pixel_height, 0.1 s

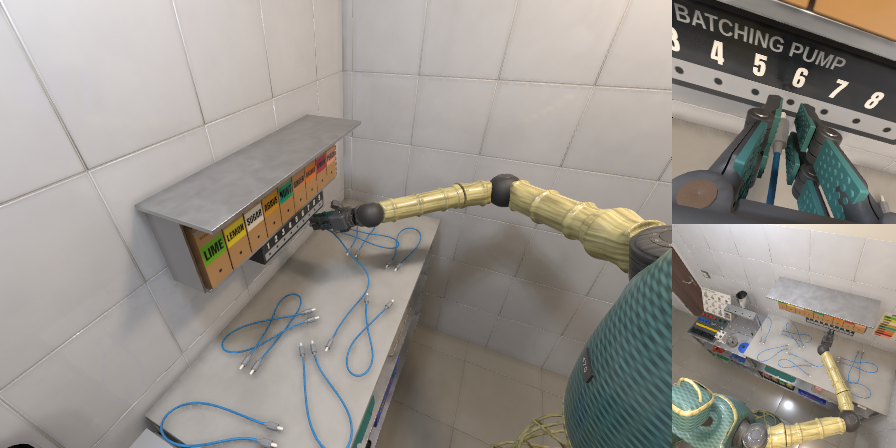R -88 675 986, -83 38 41, 44 0 90, 16. Base. Camera 919, -1 57 82, 100 2 0

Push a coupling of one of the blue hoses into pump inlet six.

R316220245500500500484
